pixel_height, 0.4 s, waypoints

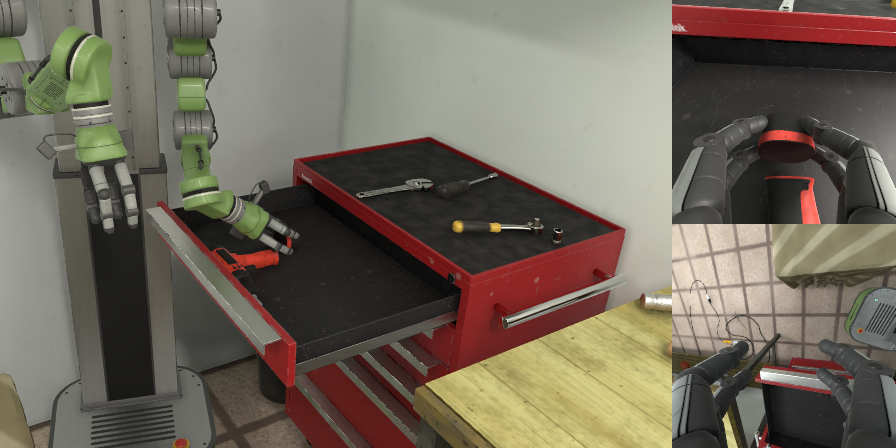R -333 495 1003, 16 97 -20, -50 26 83, 78, tips 18 -47 147, 18 47 147, -18 47 147, -18 -47 147. L -79 732 1423, 68 59 43, 55 -2 -84, 36, tips 19 26 146, 18 -26 146, -18 -31 146, -18 35 146. Camera 786, 2 44 90, 100 -6 0

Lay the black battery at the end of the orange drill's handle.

R112216291500500500501t500500500i500500500m500500500r500500500 L284244037496500492486t499479493i502535485m502540482r502457483
